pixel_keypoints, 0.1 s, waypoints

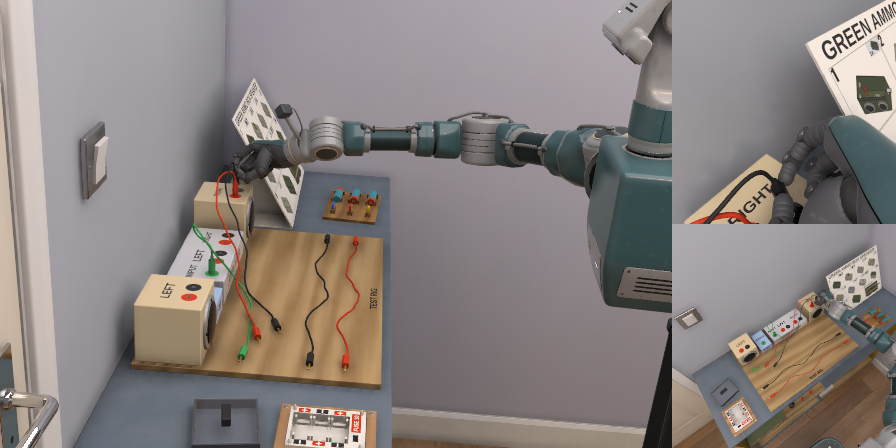R -212 -96 1859, -74 67 2, -38 -45 81, 1, tips 17 36 105, 21 58 108, 7 45 63, -10 43 56, -22 41 50. Base. Camera 776, 6 -92 -38

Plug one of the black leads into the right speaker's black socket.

R443375501401434503399430500t501508497i499491494m500500500r500500500l501500501 B500499500
